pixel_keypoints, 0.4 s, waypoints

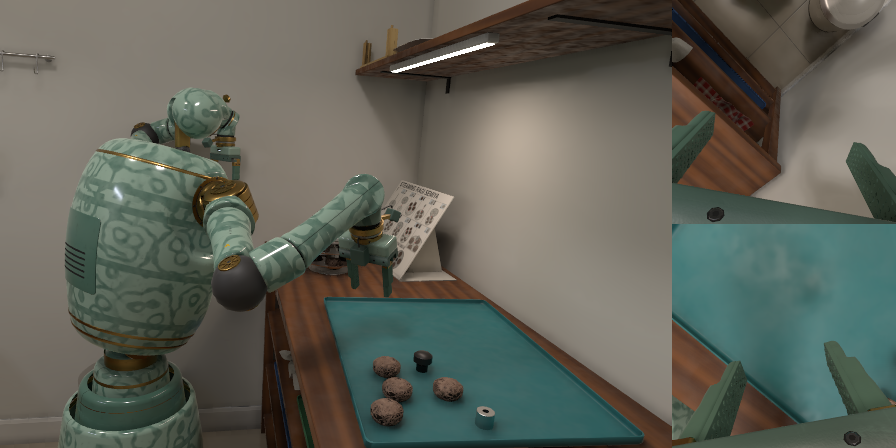R 74 131 1038, 10 89 45, 85 16 -50, 66. L -375 -141 1665, -6 98 19, -72 -18 67, 110. Base. Camera 450, 6 -98 -19

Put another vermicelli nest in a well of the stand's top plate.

R550574374532648378573668369 L389383500 B500500500
